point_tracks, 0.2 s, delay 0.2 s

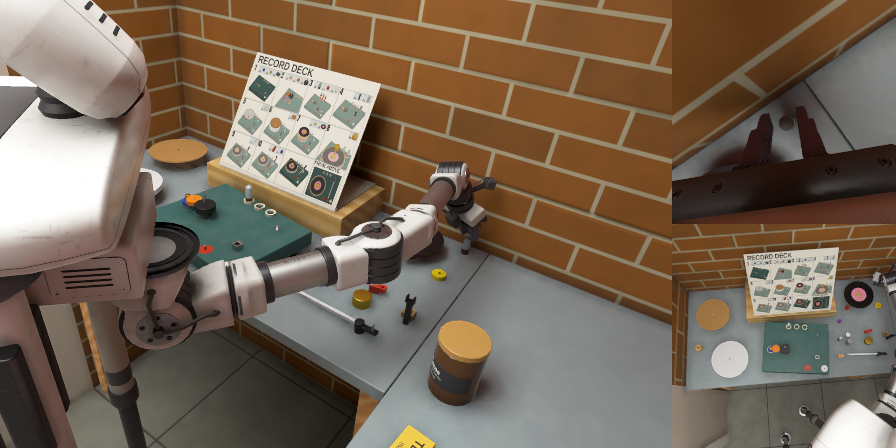R 348 24 1264, 37 60 71, 55 48 -69, 28. Base. Camera 719, 8 -85 -52
0: (459.9, 203.3, 1.179)
1: (462.0, 227.6, 1.281)
2: (475.6, 236.6, 1.248)
base: (0.000, 0.000, 0.000)

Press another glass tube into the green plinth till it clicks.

0: (457.7, 212.9, 1.192)
1: (459.7, 236.1, 1.294)
2: (473.2, 245.2, 1.262)
